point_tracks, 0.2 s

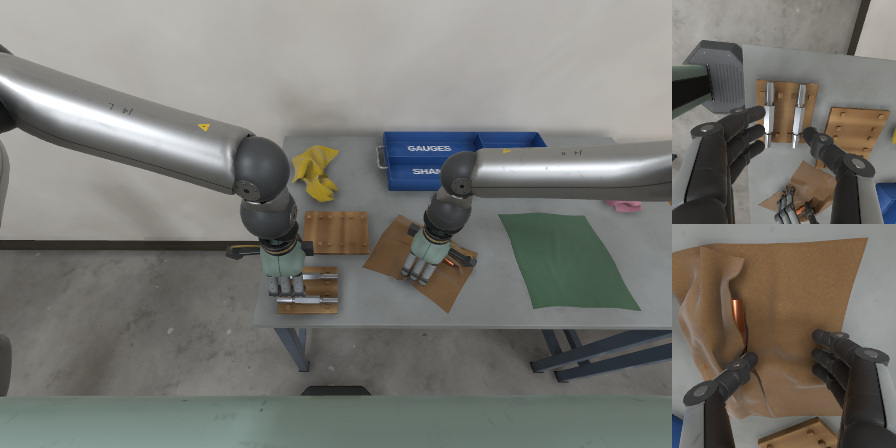R 218 97 725, 5 53 85, -56 71 -42, 62, tips 0 -40 144, 23 40 146, 0 40 146, -23 41 146. L -93 103 598, 0 52 86, -1 -86 52, 43, tips 0 31 145, 23 -30 147, 0 -30 147, -23 -30 147. Base. Head 0 54. Camera 667, 0 -58 -81
0: (432.7, 238.4, 0.623)
1: (428.1, 249.3, 0.741)
2: (413.9, 274.0, 0.708)
3: (0.000, -0.040, 0.144)
4: (0.023, 0.040, 0.146)
5: (0.000, 0.040, 0.146)
6: (-0.023, 0.041, 0.146)
10: (281.4, 246.9, 0.496)
11: (291.8, 258.6, 0.615)
12: (289.6, 287.1, 0.582)
13: (0.000, 0.031, 0.145)
14: (0.023, -0.030, 0.147)
15: (0.000, -0.030, 0.147)
16: (-0.023, -0.030, 0.147)
base: (0.000, 0.000, 0.000)
head: (-0.001, 0.949)

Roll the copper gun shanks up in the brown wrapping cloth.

0: (432.9, 237.7, 0.626)
1: (429.5, 246.9, 0.747)
2: (413.4, 275.2, 0.708)
3: (0.000, -0.049, 0.145)
4: (0.023, 0.045, 0.146)
5: (0.000, 0.044, 0.146)
6: (-0.023, 0.046, 0.147)
10: (281.6, 246.8, 0.496)
11: (291.9, 258.5, 0.615)
12: (289.8, 287.1, 0.582)
head: (-0.003, 0.949)
